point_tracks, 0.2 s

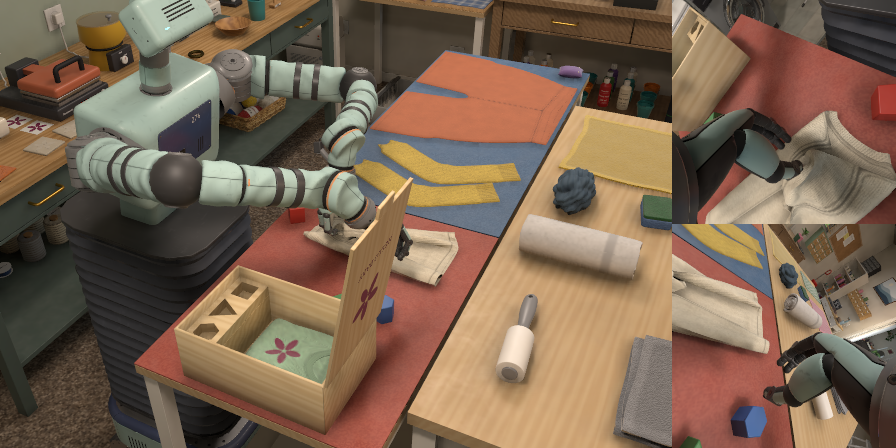R 103 63 1438, 11 87 48, 94 -25 25, 32, tips 13 17 105, 18 62 105, 3 62 105. L -1 -7 1627, 22 55 81, 46 -79 41, 28, tips 13 -20 104, 18 -60 105, 3 -61 106. Base. Camera 1004, -3 -81 -58
0: (382.4, 201.3, 1.380)
1: (374.8, 258.5, 1.431)
2: (399.0, 251.6, 1.444)
3: (0.013, 0.017, 0.105)
4: (0.018, 0.062, 0.105)
5: (0.003, 0.062, 0.105)
10: (322.0, 188.4, 1.530)
11: (339.6, 211.3, 1.637)
12: (329.7, 228.2, 1.617)
13: (0.013, -0.020, 0.104)
14: (0.018, -0.060, 0.105)
15: (0.003, -0.061, 0.106)
base: (0.000, 0.000, 0.000)

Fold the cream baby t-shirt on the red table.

0: (382.5, 201.3, 1.380)
1: (374.9, 258.5, 1.431)
2: (399.0, 251.7, 1.444)
10: (321.9, 186.6, 1.527)
11: (339.8, 209.0, 1.634)
12: (329.2, 227.2, 1.613)
13: (0.013, -0.017, 0.104)
14: (0.018, -0.062, 0.105)
15: (0.003, -0.062, 0.106)
